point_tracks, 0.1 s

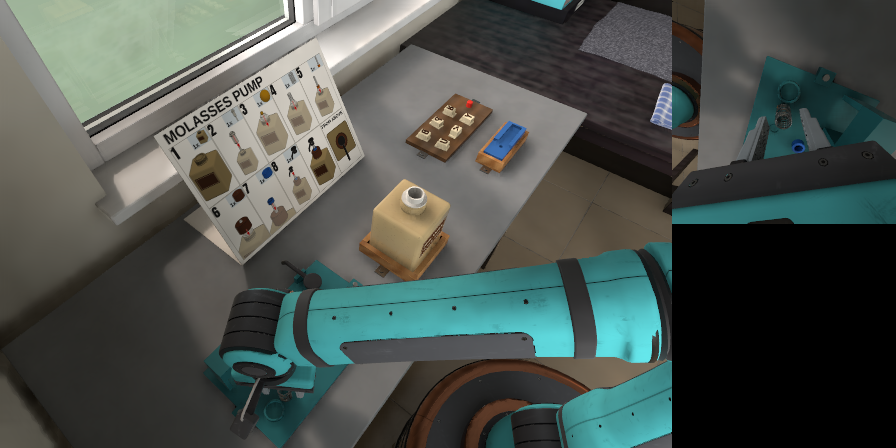R -84 260 651, 0 61 80, -99 -8 7, 44. Camera 725, 0 -61 -79
0: (273.0, 361.3, 0.555)
1: (302.2, 388.8, 0.649)
2: (262.5, 384.4, 0.653)

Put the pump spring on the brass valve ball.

0: (273.7, 361.4, 0.555)
1: (290.3, 387.5, 0.650)
2: (275.4, 385.9, 0.652)
